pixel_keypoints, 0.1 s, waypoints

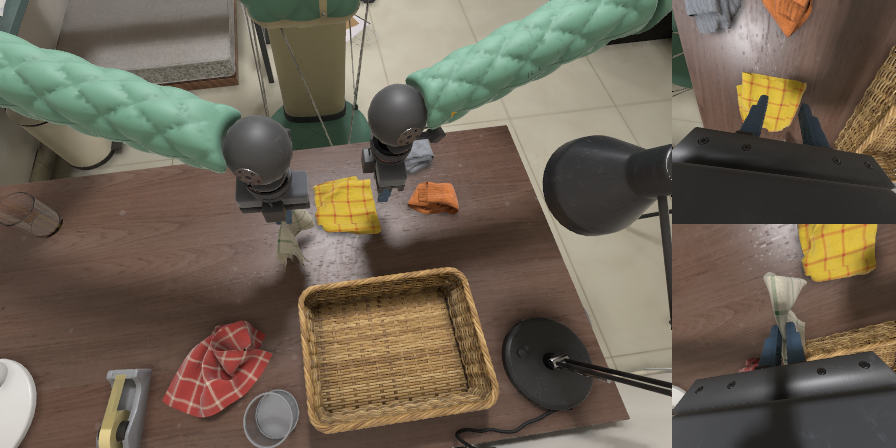R -98 -13 631, 1 39 92, 100 -8 2, 9. L 93 -78 694, 1 39 92, 9 91 -39, 43. Base. Camera 740, -1 -40 -92

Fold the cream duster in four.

R435440500441489500453488500 L551389502546462500542422501 B500500500
